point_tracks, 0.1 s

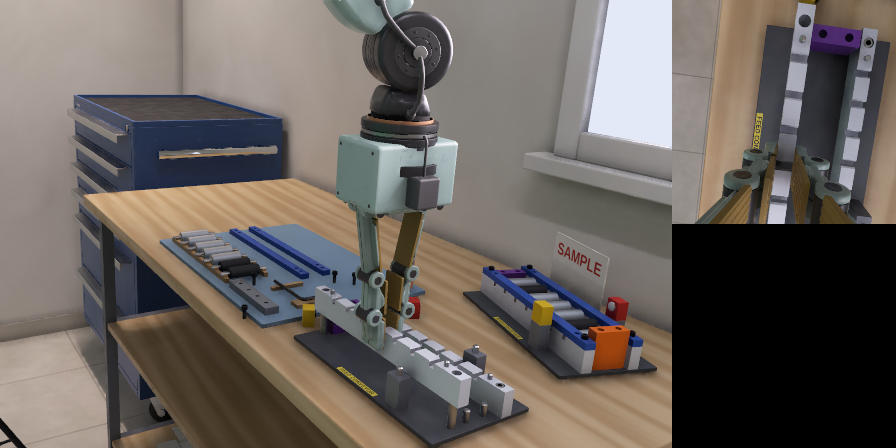R 59 129 843, -5 96 29, 84 -12 54, 15. Base. Camera 429, 6 -96 -27
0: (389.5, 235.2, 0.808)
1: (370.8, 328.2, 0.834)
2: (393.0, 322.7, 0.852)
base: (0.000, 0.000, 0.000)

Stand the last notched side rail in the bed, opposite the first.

0: (388.9, 238.4, 0.809)
1: (373.0, 330.6, 0.837)
2: (390.4, 326.2, 0.851)
